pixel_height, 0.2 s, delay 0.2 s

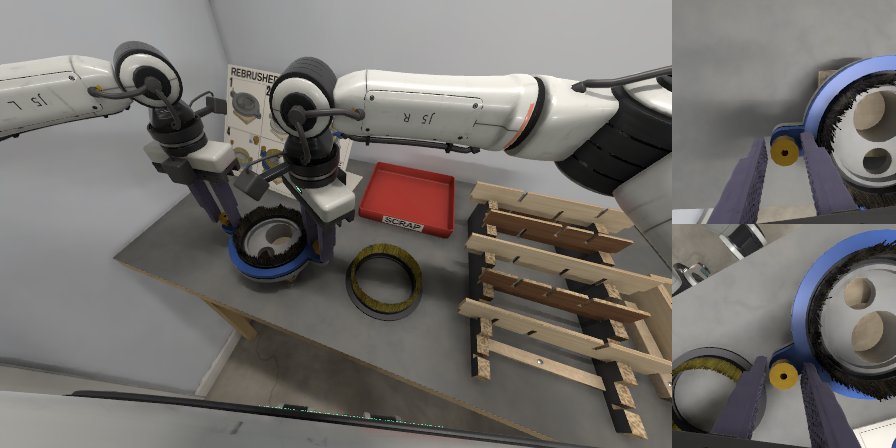R -30 348 246, 0 100 0, -57 0 82, 36. L -233 348 321, 0 100 0, 97 0 -24, 36. Base. Head 5 49. Camera 445, 0 76 66, 100 0 0

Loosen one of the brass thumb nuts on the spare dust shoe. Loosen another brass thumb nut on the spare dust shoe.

R319245098500603500500 L225216097500602499500 B500500500 E500500
